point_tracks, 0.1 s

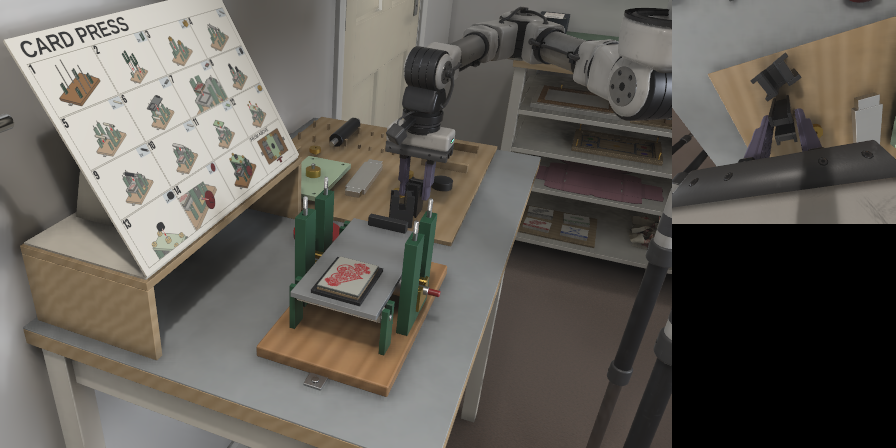R 144 -62 1149, -3 87 48, -91 -22 34, 32. Base. Camera 550, 4 -87 -48
0: (420.4, 126.9, 1.090)
1: (427.6, 192.1, 1.140)
2: (400.5, 186.4, 1.157)
base: (0.000, 0.000, 0.000)

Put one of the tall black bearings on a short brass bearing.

0: (420.4, 126.9, 1.090)
1: (422.2, 191.0, 1.143)
2: (405.8, 187.5, 1.154)
